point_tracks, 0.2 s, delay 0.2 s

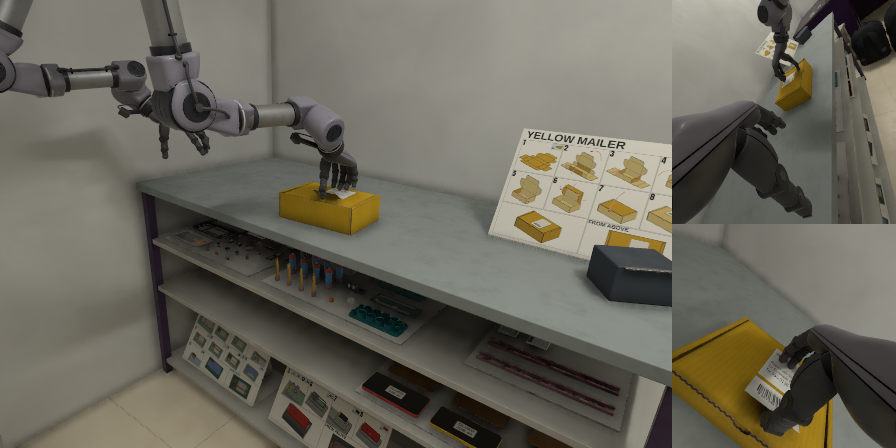R -13 -96 1182, -9 89 46, 41 -38 83, 69, tips 15 -1 123, 24 83 125, 5 83 126, -14 83 122, -36 84 110. L -438 -206 1262, 15 87 48, -99 10 12, 96, tips 15 12 123, 26 -105 124, 5 -106 125, -16 -106 122, -40 -102 103. Base. Camera 406, 3 -94 -34
0: (334.1, 144.7, 1.127)
1: (323.0, 193.0, 1.145)
2: (337.0, 182.5, 1.218)
3: (0.015, -0.001, 0.123)
4: (0.024, 0.083, 0.125)
5: (0.005, 0.083, 0.126)
6: (-0.014, 0.083, 0.122)
7: (-0.036, 0.084, 0.110)
10: (169.8, 110.6, 1.205)
11: (164.5, 154.1, 1.269)
12: (202.5, 149.2, 1.256)
13: (0.015, 0.012, 0.123)
14: (0.026, -0.105, 0.124)
15: (0.005, -0.106, 0.125)
16: (-0.016, -0.106, 0.122)
17: (-0.040, -0.102, 0.103)
base: (0.000, 0.000, 0.000)

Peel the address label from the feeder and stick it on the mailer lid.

0: (335.4, 144.5, 1.142)
1: (324.4, 191.7, 1.152)
2: (336.6, 185.3, 1.220)
3: (0.015, 0.010, 0.123)
6: (-0.014, 0.084, 0.122)
7: (-0.036, 0.084, 0.109)
10: (169.8, 110.5, 1.205)
11: (164.6, 154.0, 1.270)
12: (202.6, 149.1, 1.256)
14: (0.026, -0.105, 0.125)
16: (-0.016, -0.106, 0.121)
17: (-0.039, -0.102, 0.103)
